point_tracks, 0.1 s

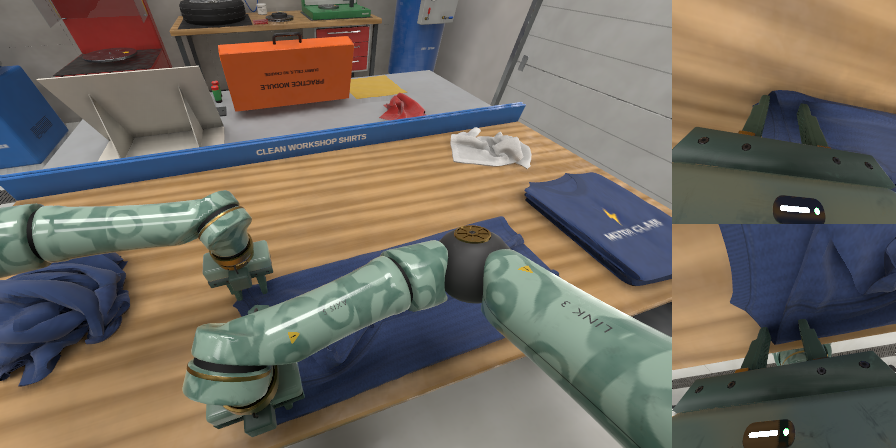R -100 281 413, 1 71 71, 95 -22 21, 40. L -176 138 556, 0 69 72, 95 -21 21, 40. Base. Head 0 46. Camera 1334, 0 -70 -72
0: (252.2, 382.9, 0.328)
1: (250.2, 412.4, 0.406)
2: (289.3, 398.2, 0.419)
10: (234.7, 254.6, 0.469)
11: (264.8, 285.7, 0.562)
12: (235.4, 293.4, 0.550)
base: (0.000, 0.000, 0.000)
head: (0.000, 0.799)

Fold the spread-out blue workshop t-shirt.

0: (252.4, 384.1, 0.329)
1: (250.3, 413.2, 0.408)
2: (289.4, 399.1, 0.420)
10: (235.1, 255.5, 0.471)
11: (265.0, 286.4, 0.564)
12: (235.7, 294.0, 0.552)
